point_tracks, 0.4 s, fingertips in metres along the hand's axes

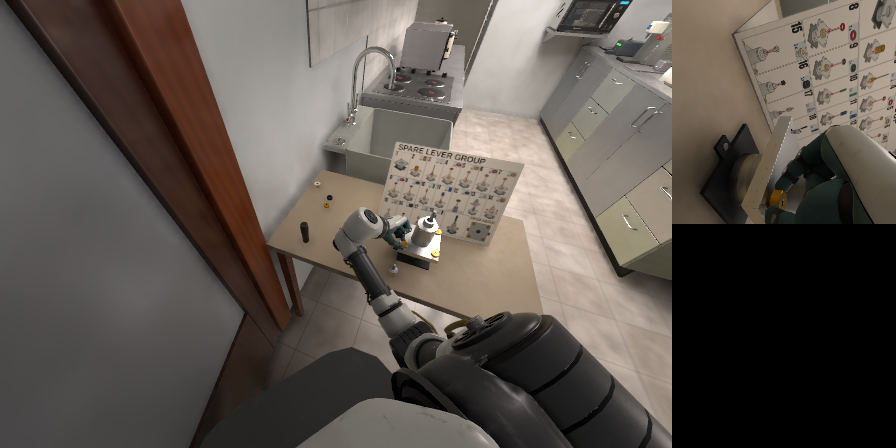R 214 62 727, 61 68 41, 38 -71 60, 4, tips 15 34 123, 16 62 125, 7 45 63, -10 42 56, -22 42 51. Base. Head -29 46. Camera 672, 2 -67 -75
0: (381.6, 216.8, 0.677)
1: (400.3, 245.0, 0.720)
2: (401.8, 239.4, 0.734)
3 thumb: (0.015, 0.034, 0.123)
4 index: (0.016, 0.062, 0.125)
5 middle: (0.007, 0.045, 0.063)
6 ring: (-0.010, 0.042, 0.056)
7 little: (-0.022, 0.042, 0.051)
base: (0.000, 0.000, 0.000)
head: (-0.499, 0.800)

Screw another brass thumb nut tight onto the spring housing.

0: (384.5, 213.4, 0.690)
1: (400.8, 244.8, 0.721)
2: (403.4, 240.7, 0.732)
3 thumb: (0.024, 0.071, 0.103)
4 index: (0.023, 0.025, 0.104)
7 little: (-0.021, 0.041, 0.052)
